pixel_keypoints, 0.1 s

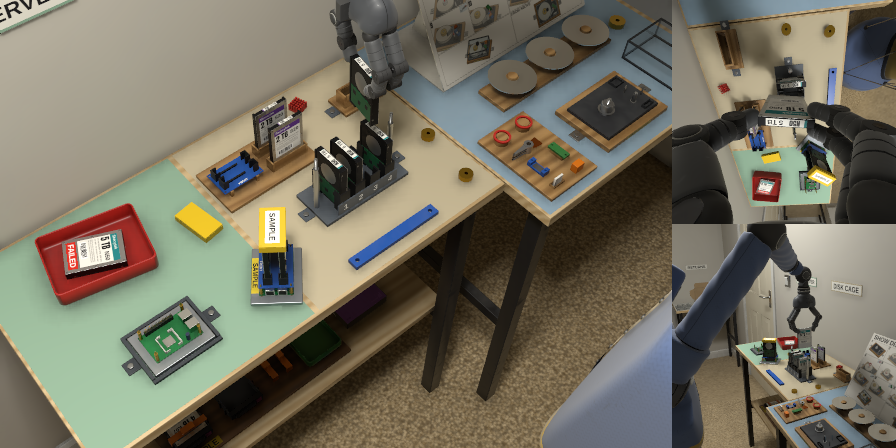R 45 -245 1355, 0 60 80, 51 69 -51, 59, tips 0 -42 170, 15 38 170, -15 42 172. Camera 1170, 0 -61 -79

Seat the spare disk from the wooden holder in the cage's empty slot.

R528218512513289507539322515t500505499i500499500m500493499
